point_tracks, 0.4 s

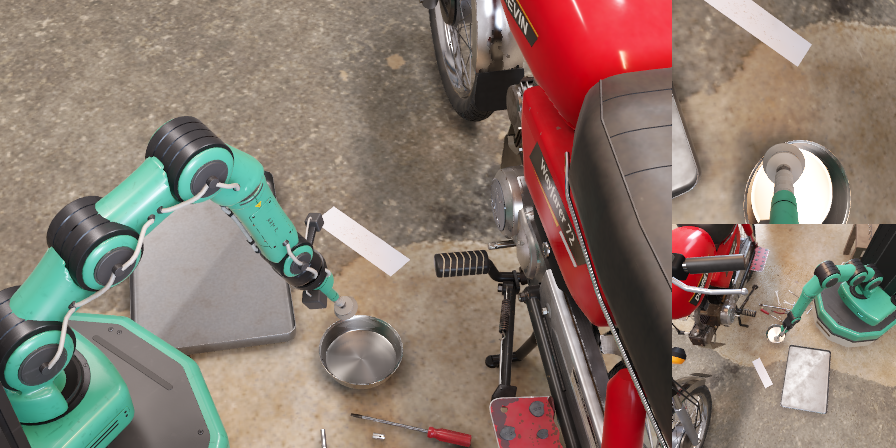R 18 149 1858, 35 39 85, 94 -10 -34, 40. Camera 1577, -2 -66 -75
0: (320.7, 283.7, 1.755)
1: (329.1, 308.2, 1.868)
2: (360.9, 305.8, 1.848)

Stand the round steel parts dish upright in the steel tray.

0: (321.2, 289.3, 1.753)
1: (329.7, 313.6, 1.865)
2: (361.4, 311.5, 1.844)
